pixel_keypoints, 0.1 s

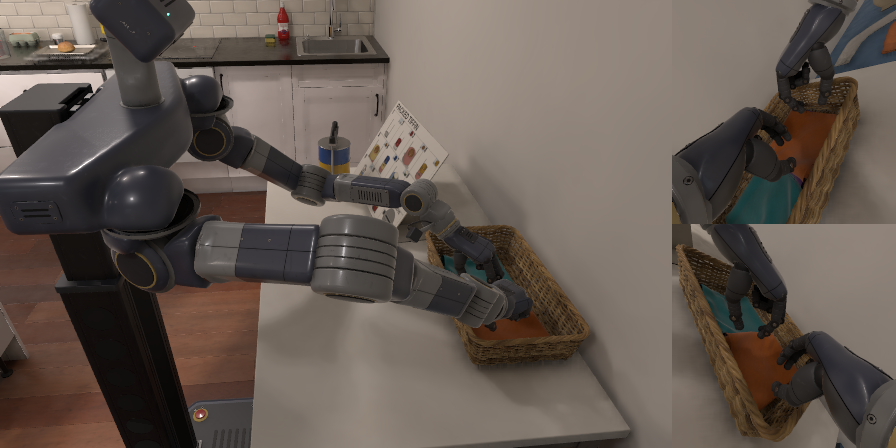R 329 191 935, 21 69 69, 70 -60 38, 26, tips 14 26 124, 23 67 125, 6 67 125, -10 40 66, -22 39 59. L 314 137 1019, 23 89 40, -80 -6 59, 25, tips 14 -27 124, 23 -67 126, 6 -67 125, -10 -40 66, -21 -40 59. Base. Camera 1604, 0 -83 -55

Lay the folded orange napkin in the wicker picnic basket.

R661582491655645495666625492t500500500i500500500m500500500r500500500l501500499 L633514496629584497653588493t500500500i500500500m500500500r500500499l501500499 B500500500
